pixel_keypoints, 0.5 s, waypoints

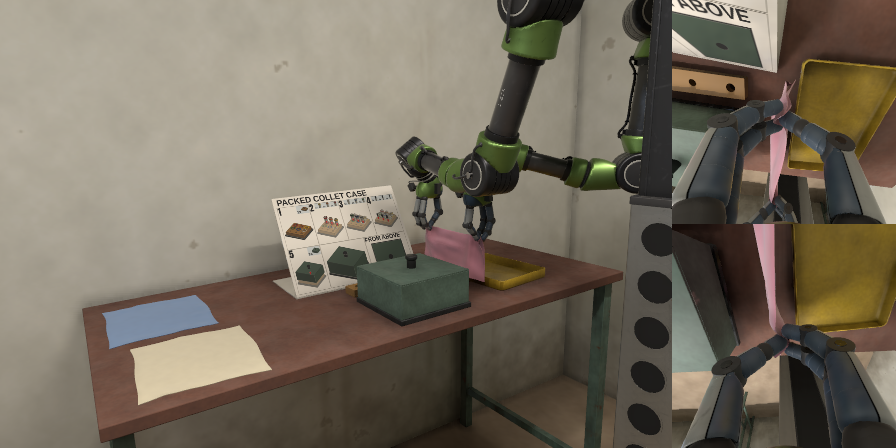R 392 33 1356, 7 97 21, 84 -18 52, 0, tips 0 -5 142, 12 6 145, -12 7 145. L 286 4 1517, 2 98 18, 84 -12 53, 0, tips 0 3 141, 12 -9 144, -12 -7 144. Base. Camera 474, -4 -98 -20

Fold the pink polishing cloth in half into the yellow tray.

R646448510t500519489i500485492m500484493 L598439509t500485491i500512494m500516493 B500500500
